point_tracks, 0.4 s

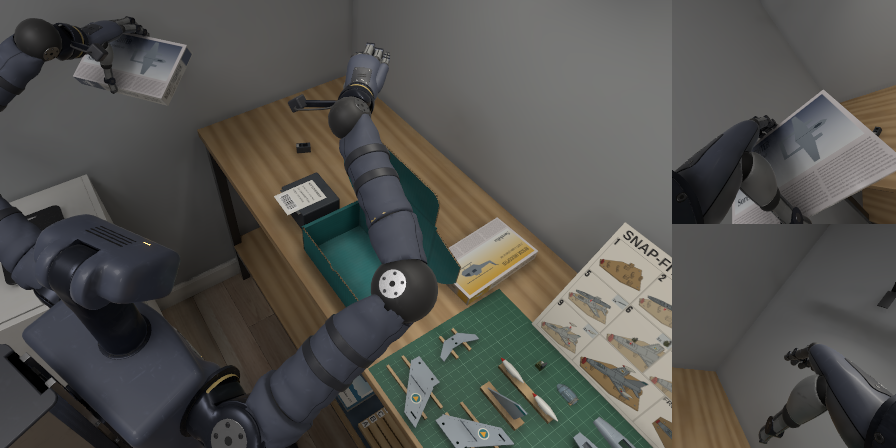R 54 -291 1031, 15 -4 99, 15 -99 -6, 96, tips 15 -12 123, 21 106 124, 4 106 125, -13 107 122, -28 104 102. L -452 -355 1096, 15 32 93, -35 90 -26, 96, tips 15 26 115, 21 -119 115, 4 -119 117, -13 -118 115, -28 -112 97. Base. Camera 1837, -1 -64 -76
0: (354.5, 66.6, 0.913)
1: (356.9, 110.3, 1.035)
2: (365.5, 53.9, 1.028)
3: (0.015, -0.012, 0.123)
4: (0.021, 0.106, 0.124)
5: (0.004, 0.106, 0.125)
6: (-0.013, 0.107, 0.122)
7: (-0.028, 0.104, 0.102)
10: (96.9, 23.3, 0.984)
11: (117.1, 83.3, 1.081)
12: (141.2, 40.1, 1.111)
13: (0.015, 0.026, 0.115)
14: (0.021, -0.119, 0.115)
15: (0.004, -0.119, 0.117)
16: (-0.013, -0.118, 0.115)
17: (-0.028, -0.112, 0.097)
base: (0.000, 0.000, 0.000)

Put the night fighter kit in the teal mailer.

0: (356.5, 66.7, 0.918)
1: (358.3, 110.3, 1.040)
2: (367.1, 54.3, 1.033)
10: (99.5, 22.9, 0.988)
11: (119.3, 82.9, 1.085)
12: (143.4, 40.2, 1.115)
13: (0.012, 0.013, 0.120)
14: (0.020, -0.109, 0.119)
15: (0.005, -0.111, 0.119)
16: (-0.012, -0.111, 0.118)
17: (-0.029, -0.113, 0.096)
base: (0.001, 0.000, 0.000)
